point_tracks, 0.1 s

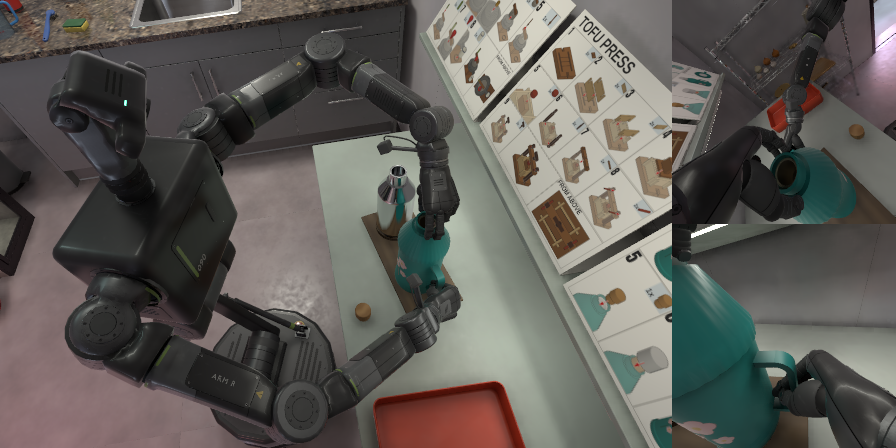R 252 162 1033, -8 -15 99, 98 -18 5, 0, tips 16 52 121, 23 50 126, 5 46 123, -10 42 57, -22 41 52. L 209 -7 918, 6 57 82, -14 -81 57, 62, tips 15 -8 124, 24 -85 126, 6 -85 125, -10 -40 66, -21 -39 59. Base. Camera 1849, -7 -57 -82
0: (449.0, 301.6, 0.915)
1: (428.7, 286.2, 1.032)
2: (436.1, 284.7, 1.033)
3: (0.016, 0.052, 0.121)
4: (0.023, 0.050, 0.126)
5: (0.005, 0.046, 0.123)
6: (-0.010, 0.042, 0.057)
7: (-0.022, 0.041, 0.052)
10: (432.8, 186.3, 0.820)
11: (420.9, 206.0, 0.942)
12: (430.7, 234.7, 0.895)
13: (0.015, -0.008, 0.124)
14: (0.024, -0.085, 0.126)
15: (0.006, -0.085, 0.125)
16: (-0.010, -0.040, 0.066)
17: (-0.021, -0.039, 0.059)
base: (0.000, 0.000, 0.000)

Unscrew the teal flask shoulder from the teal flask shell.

0: (449.2, 301.7, 0.915)
1: (428.8, 286.2, 1.032)
2: (436.2, 284.7, 1.033)
3: (0.017, 0.061, 0.116)
4: (0.021, 0.039, 0.121)
5: (0.005, 0.041, 0.121)
6: (-0.010, 0.043, 0.056)
7: (-0.022, 0.042, 0.051)
10: (433.0, 186.8, 0.820)
11: (429.6, 206.7, 0.940)
12: (422.0, 234.8, 0.897)
15: (0.006, -0.085, 0.126)
